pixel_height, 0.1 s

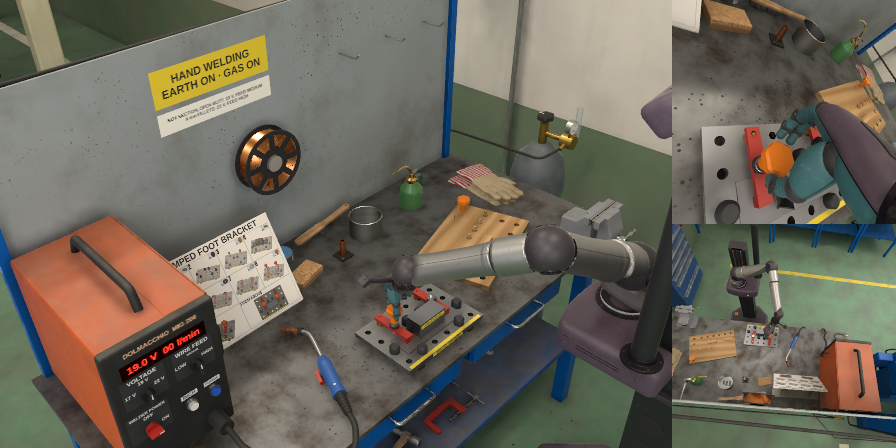R 99 1220 1372, 1 100 -1, -8 1 100, 47, tips 15 16 124, 24 77 125, 6 77 125, -10 40 66, -21 40 59. Base. Camera 1332, -3 57 82, 100 5 0

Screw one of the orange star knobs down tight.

R394308111500433501499t501501500i500500500r500500500l500500500
